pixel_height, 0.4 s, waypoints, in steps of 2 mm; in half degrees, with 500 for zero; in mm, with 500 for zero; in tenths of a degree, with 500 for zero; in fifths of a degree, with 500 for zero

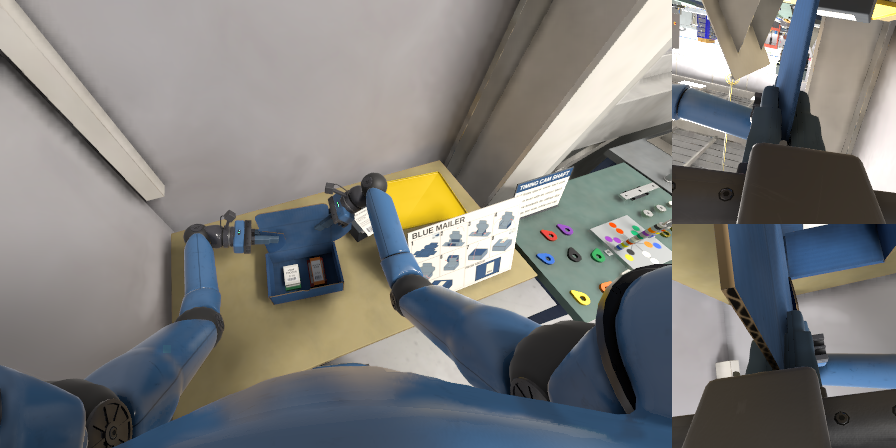R -55 695 464, -73 67 -15, 20 0 -98, 7. L -198 714 431, 95 26 15, -15 0 99, 10. Base. Head -6 56. Camera 1759, 0 83 56, 100 0 0

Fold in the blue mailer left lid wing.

R318224532500501501528 L274236522500499500490 B500500500 E501500
